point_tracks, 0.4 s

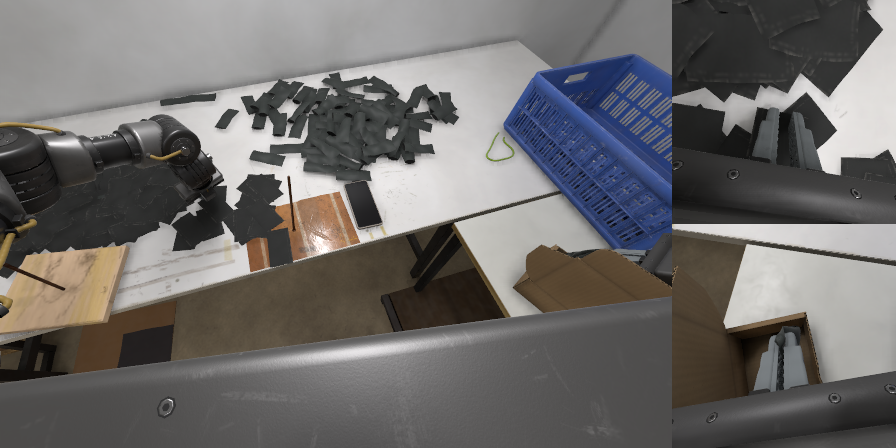R 549 67 559, -35 0 94, 76 -58 28, 3. L -385 -89 794, -33 17 93, 69 -63 36, 13. Base. Camera 664, 0 -51 -86
0: (694.1, 263.7, 0.446)
1: (598.9, 259.1, 0.556)
2: (604.3, 252.2, 0.562)
10: (197.6, 179.6, 0.682)
11: (208.3, 189.2, 0.800)
12: (198.6, 195.8, 0.788)
base: (0.000, 0.000, 0.000)

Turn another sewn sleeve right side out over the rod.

0: (664.2, 285.9, 0.496)
1: (582.0, 276.0, 0.605)
2: (588.0, 268.7, 0.612)
10: (199.8, 182.9, 0.694)
11: (210.1, 191.7, 0.811)
12: (200.6, 198.2, 0.800)
